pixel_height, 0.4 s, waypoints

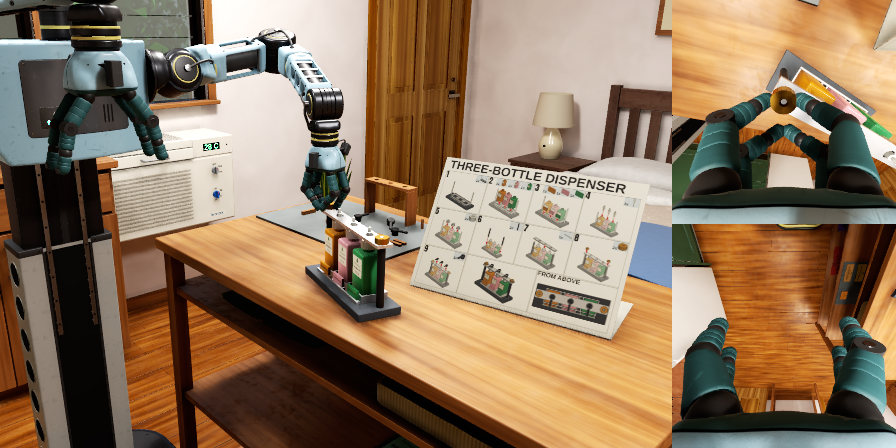R -299 165 805, 0 100 0, 74 0 67, 112, tips 19 -66 131, 19 66 131, -19 66 131, -19 -66 131. L -21 378 1317, 1 100 0, 82 -1 -58, 19, tips 19 17 131, 19 -18 132, -19 -6 127, -19 6 127. Base. Camera 548, 0 31 95, 100 -1 0

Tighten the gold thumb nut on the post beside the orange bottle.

R108154383 L321201170500627500485t499486494i501524489m500507496r500493496 B500500500
